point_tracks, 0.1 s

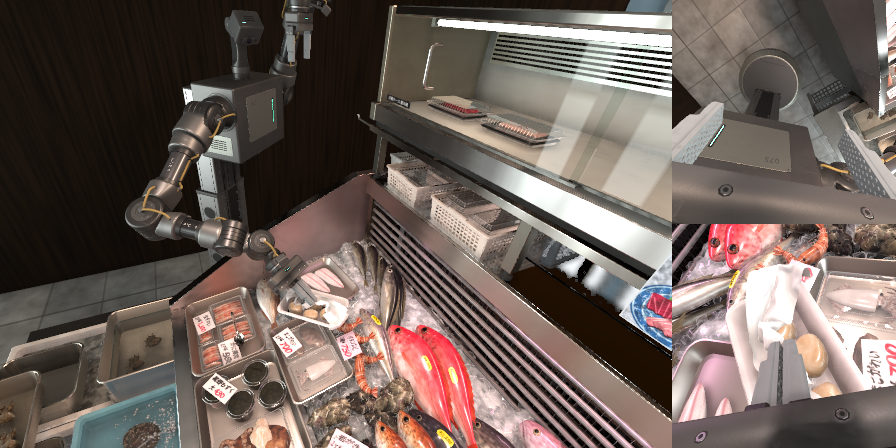R -69 211 893, 69 73 0, -58 56 -59, 2. L -121 -555 1059, -6 83 55, -33 50 -80, 110. Camera 877, 6 -83 -55
0: (280.6, 267.4, 0.892)
1: (312.7, 295.9, 0.899)
2: (307.8, 301.3, 0.886)
10: (298.5, 11.6, 0.993)
11: (289.7, 56.8, 1.007)
12: (306.4, 53.5, 1.111)

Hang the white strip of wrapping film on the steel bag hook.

0: (280.6, 266.4, 0.891)
1: (312.7, 295.1, 0.897)
2: (307.8, 300.5, 0.885)
10: (298.5, 11.6, 0.993)
11: (289.7, 56.7, 1.007)
12: (306.4, 53.5, 1.111)
